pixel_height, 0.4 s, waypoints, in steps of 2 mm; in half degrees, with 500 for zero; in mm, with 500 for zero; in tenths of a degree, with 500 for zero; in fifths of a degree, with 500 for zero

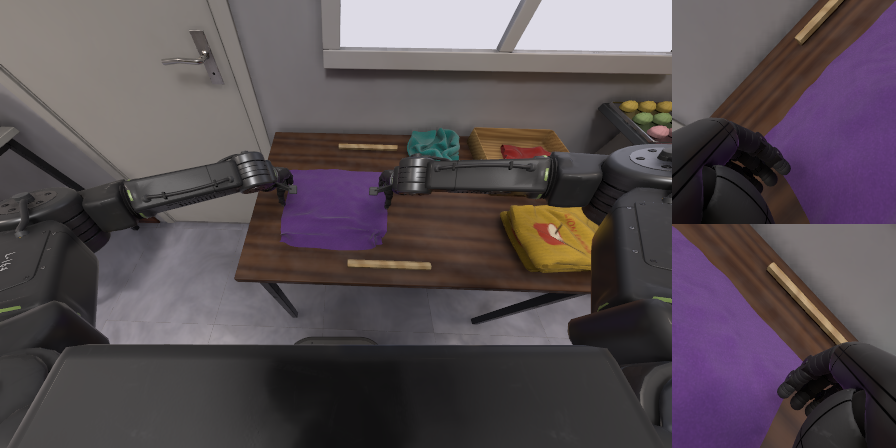R 141 507 411, 0 100 0, -6 0 100, 58, tips 13 4 105, 18 75 105, 3 74 105, -10 75 102, -22 75 92. L -145 507 421, 0 100 0, -14 0 -99, 57, tips 13 -4 104, 18 -74 105, 3 -74 105, -11 -75 102, -23 -77 91. Base. Head 0 58. Camera 1336, 0 85 53, 100 0 0

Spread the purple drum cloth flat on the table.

R379206387500506500501t500501500i500500500m500500500r500499500l500502499 L291203386500495501501t500500500i500500500m500500500r500501500l500500500 B500500500 E500500
